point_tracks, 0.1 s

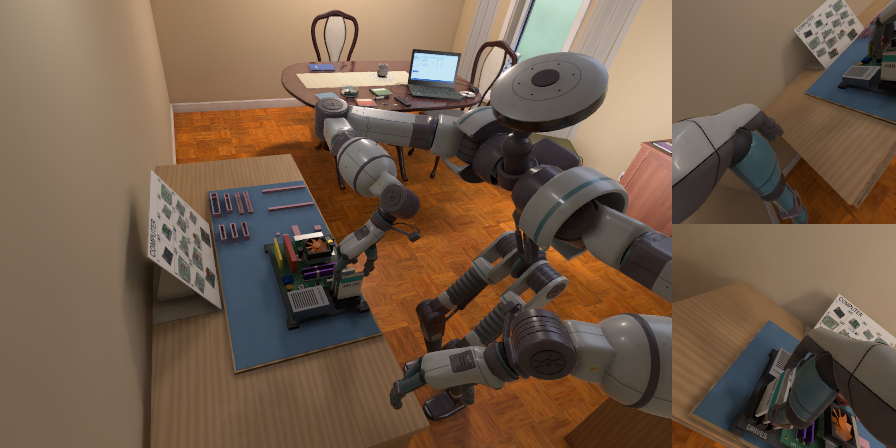R 47 143 1079, -9 77 63, -94 15 -32, 42, tips 22 15 153, 22 99 155, 9 56 79. L 192 340 744, -8 78 62, 100 7 4, 119, tips 22 14 152, 30 -130 154, 6 -130 154. Base. Camera 949, 9 -77 -63
0: (356.8, 242.0, 1.003)
1: (361.1, 270.7, 1.089)
2: (341.3, 274.8, 1.069)
3: (0.022, 0.015, 0.153)
4: (0.022, 0.099, 0.155)
5: (0.009, 0.056, 0.079)
10: (448.4, 361.4, 0.669)
11: (466.7, 396.3, 0.747)
12: (397.5, 393.0, 0.741)
13: (0.022, 0.014, 0.152)
14: (0.030, -0.130, 0.154)
15: (0.006, -0.130, 0.154)
base: (0.000, 0.000, 0.000)

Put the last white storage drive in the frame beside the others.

0: (356.1, 242.5, 1.005)
1: (358.6, 272.0, 1.088)
2: (343.8, 275.1, 1.073)
3: (0.025, 0.052, 0.146)
4: (0.026, 0.062, 0.147)
10: (448.4, 361.4, 0.669)
11: (466.7, 396.2, 0.747)
12: (397.5, 393.1, 0.741)
